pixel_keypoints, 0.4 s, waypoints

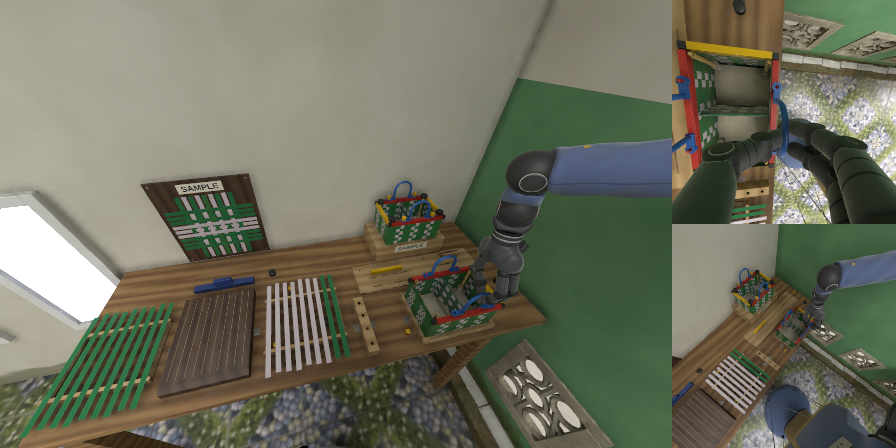R 432 196 647, 5 87 48, 21 46 -86, 4, tips 0 -12 176, 15 14 178, -15 14 178. Base. Camera 828, -1 -76 -64

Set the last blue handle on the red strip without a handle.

R659552505645598499649604511t500511496i500489496m500488495 B500500500
